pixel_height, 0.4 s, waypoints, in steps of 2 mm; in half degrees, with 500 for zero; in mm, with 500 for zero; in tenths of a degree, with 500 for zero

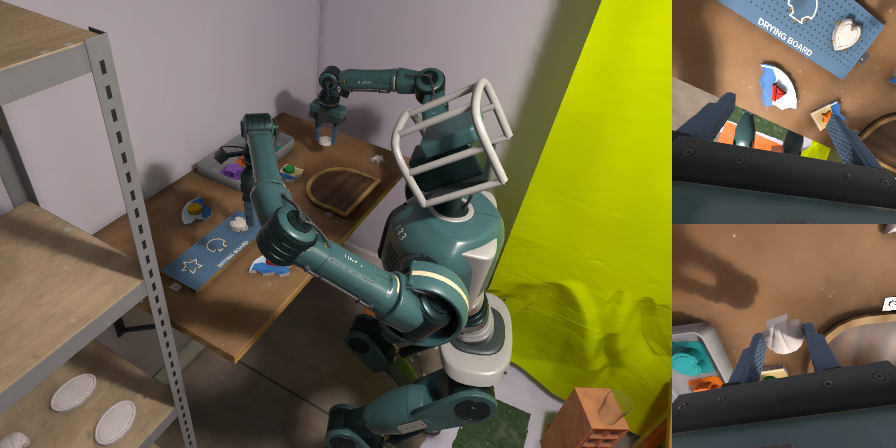R 28 842 1451, -1 100 0, 91 1 -41, 47. L -127 744 946, 0 100 0, 25 0 97, 110. Base. Camera 1765, 5 64 77, 100 -7 0

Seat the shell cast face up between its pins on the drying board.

R325137462500500500496 L259205511500500500500 B497548571
